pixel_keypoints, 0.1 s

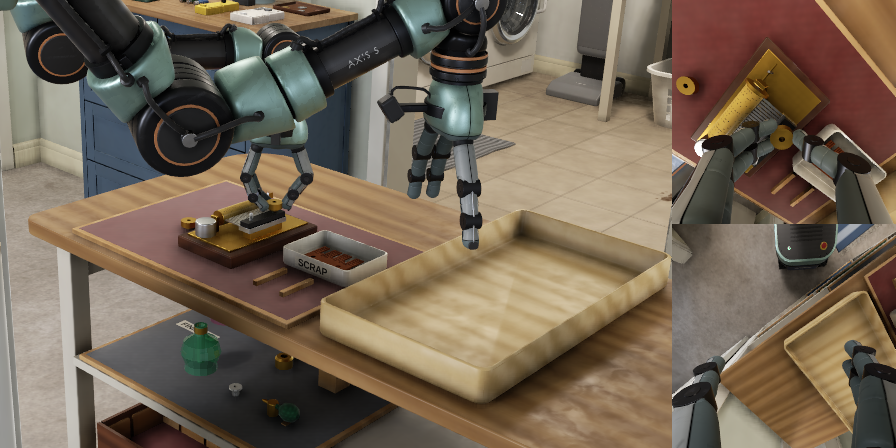R 121 -17 1230, -4 93 38, -26 -37 89, 126, tips 0 -75 146, 12 74 147, -12 74 147. L -93 -38 1732, -5 93 37, 100 6 -2, 16, tips 0 17 145, 12 -15 147, -12 -18 146. Base. Camera 693, 4 -93 -37

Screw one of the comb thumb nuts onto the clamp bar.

R617318500 L442352500445465497434461502t500488495i500509497m500509497 B500500500
